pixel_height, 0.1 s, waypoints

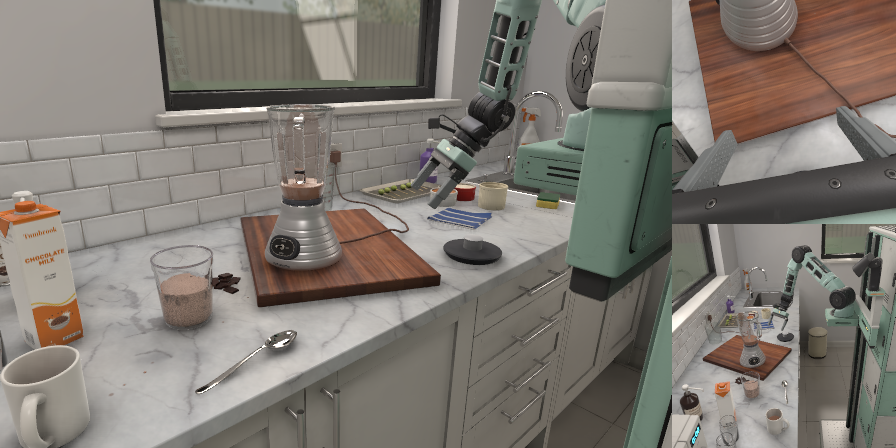R 203 256 1001, -58 81 0, -15 -10 98, 110. Camera 422, 0 31 95, 100 0 0

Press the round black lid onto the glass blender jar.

R448194157500500478480
